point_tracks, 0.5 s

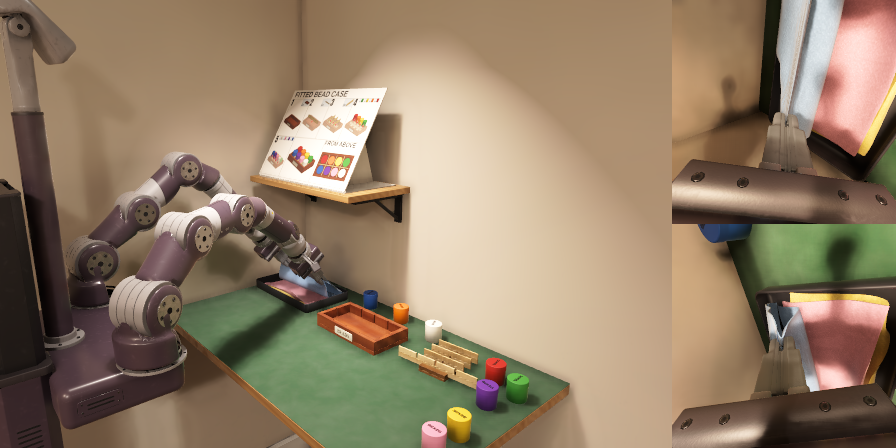R -49 172 1545, 42 64 65, -62 72 -31, 3. L -169 126 1670, 45 61 65, -60 75 -29, 2. Base. Camera 613, 0 -97 -24
0: (301.6, 255.1, 1.468)
1: (321.6, 275.3, 1.549)
2: (317.0, 280.8, 1.542)
10: (265.3, 239.4, 1.592)
11: (282.7, 262.9, 1.667)
12: (286.8, 257.8, 1.673)
base: (0.000, 0.000, 0.000)

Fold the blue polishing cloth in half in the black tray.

0: (298.6, 257.9, 1.466)
1: (316.7, 281.9, 1.540)
2: (312.3, 286.4, 1.533)
10: (261.9, 243.2, 1.589)
11: (278.1, 268.5, 1.659)
12: (282.0, 264.2, 1.666)
